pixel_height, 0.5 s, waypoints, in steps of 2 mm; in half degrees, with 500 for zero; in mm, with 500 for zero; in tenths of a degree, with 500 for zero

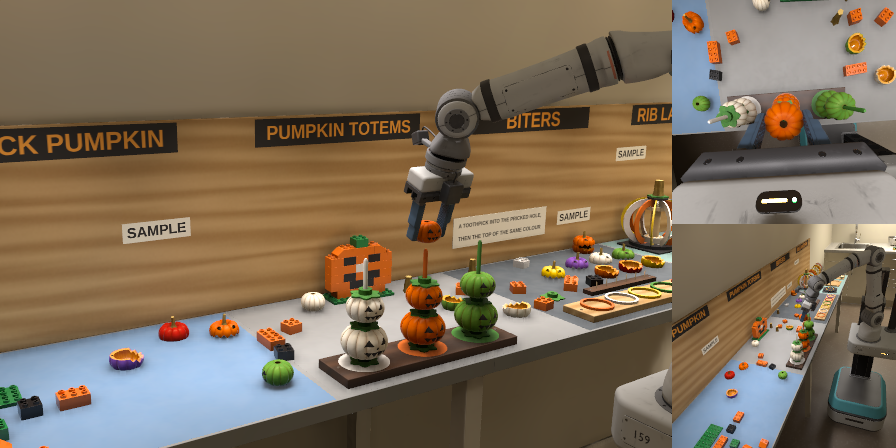R 165 294 1251, -16 95 26, 85 0 52, 52. Base. Camera 1334, 0 22 98, 100 -1 0

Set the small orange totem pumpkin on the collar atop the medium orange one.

R425242509500500500495
